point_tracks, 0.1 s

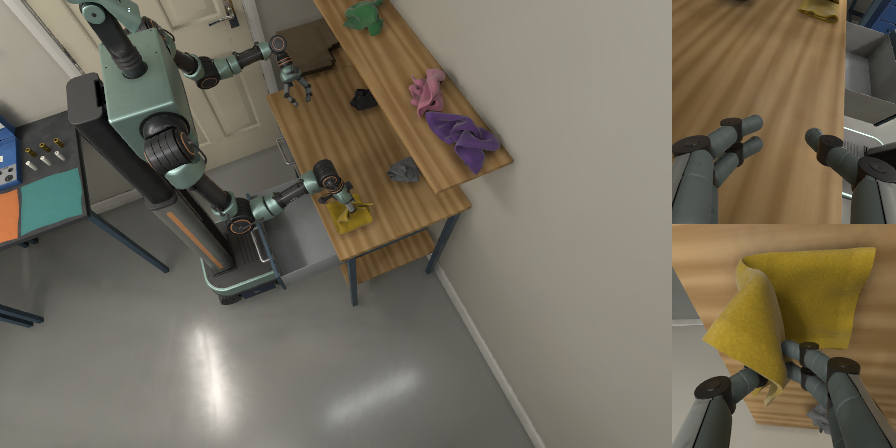R 59 -68 1430, 39 40 83, -35 -77 53, 1, tips 0 -13 147, 12 5 147, -12 5 146. L -147 -528 1651, 39 87 31, -82 48 -31, 40, tips 0 29 145, 12 -28 146, -12 -28 146. Base. Camera 2148, -6 -44 -90
0: (338.6, 189.6, 1.330)
1: (352.0, 206.9, 1.424)
2: (349.9, 202.6, 1.436)
3: (0.000, -0.013, 0.147)
4: (0.012, 0.005, 0.147)
5: (-0.012, 0.005, 0.146)
10: (288.7, 71.9, 1.613)
11: (294.7, 102.3, 1.641)
12: (306.5, 97.0, 1.660)
13: (0.000, 0.029, 0.145)
14: (0.012, -0.028, 0.146)
15: (-0.012, -0.028, 0.146)
base: (0.000, 0.000, 0.000)

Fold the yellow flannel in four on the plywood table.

0: (336.7, 186.9, 1.345)
1: (350.8, 205.8, 1.434)
2: (348.9, 202.0, 1.446)
3: (0.000, 0.014, 0.132)
4: (0.012, -0.016, 0.137)
5: (-0.012, -0.012, 0.137)
10: (288.6, 71.9, 1.613)
11: (294.6, 102.3, 1.641)
12: (306.5, 97.0, 1.660)
